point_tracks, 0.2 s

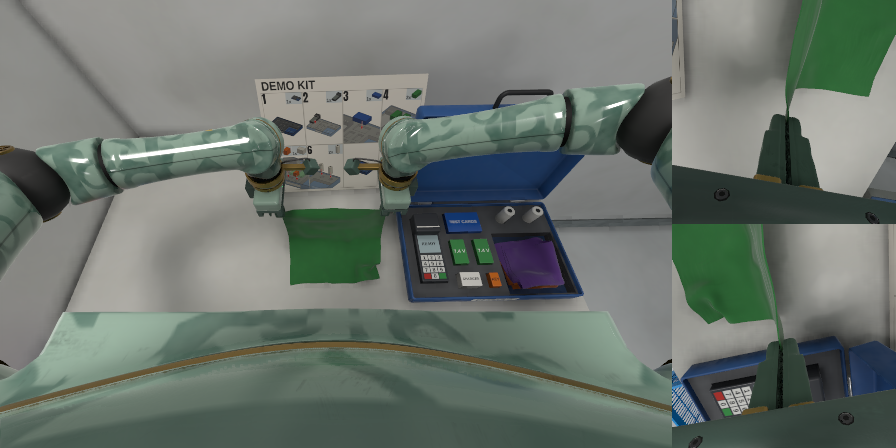R 113 -33 610, 0 46 89, -2 -89 46, 2. L -129 -30 607, 0 46 89, 2 89 -46, 1. Base. Head 0 63. Camera 670, 0 -45 -89
0: (394.2, 176.8, 0.503)
1: (384.4, 212.7, 0.605)
2: (383.3, 204.5, 0.615)
10: (267.1, 178.2, 0.500)
11: (278.4, 214.1, 0.602)
12: (279.1, 206.2, 0.612)
base: (0.000, 0.000, 0.000)
head: (-0.001, 1.100)

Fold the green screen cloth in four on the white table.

0: (393.9, 178.5, 0.506)
1: (384.1, 213.3, 0.608)
2: (383.1, 205.8, 0.617)
10: (267.3, 180.7, 0.502)
11: (278.7, 215.3, 0.605)
12: (279.3, 207.7, 0.614)
base: (0.000, 0.000, 0.001)
